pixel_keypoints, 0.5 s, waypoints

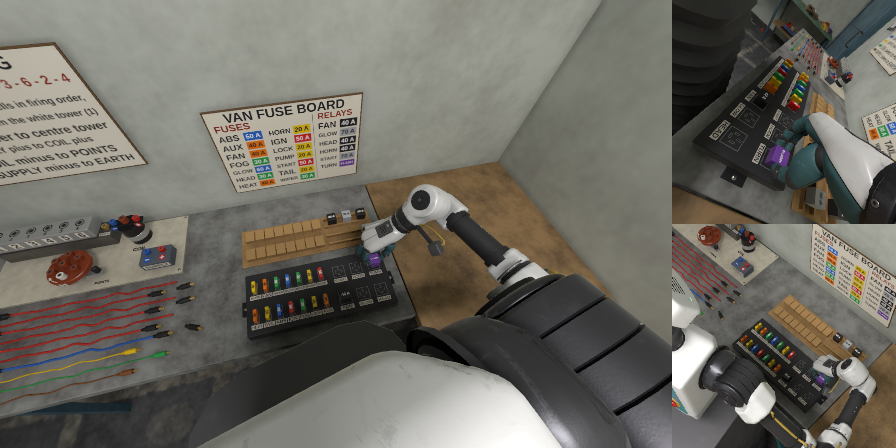R 105 94 723, -1 57 82, -98 18 -13, 23, tips 15 27 124, 24 65 125, 6 65 125, -10 42 57, -22 41 51. Base. Head -25 55. Camera 720, 0 -57 -82

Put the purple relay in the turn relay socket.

R542517510541550507531553510t502519494i499491497m499492496r500500500l501499501 B500500500
